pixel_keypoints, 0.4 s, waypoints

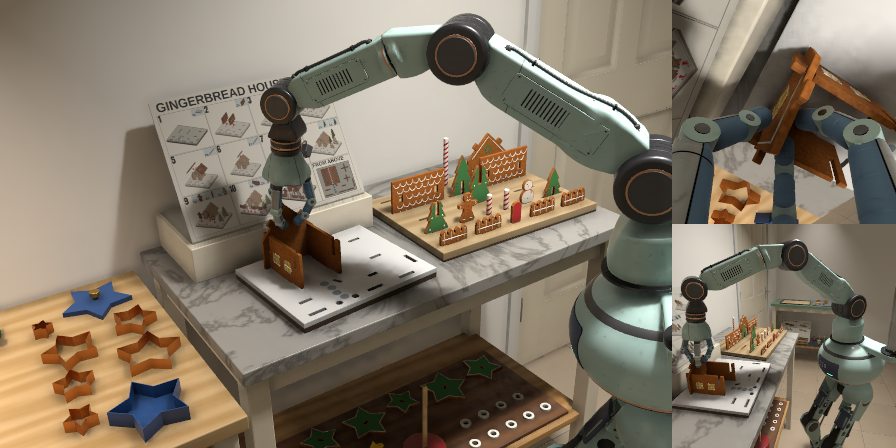R -98 -11 1517, -1 87 49, 59 40 -70, 21, tips 0 -20 147, 15 10 146, -15 9 146. Camera 1628, -5 -90 -44

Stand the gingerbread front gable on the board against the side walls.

R454366485449442487462456484t500501500i501500500m499500501
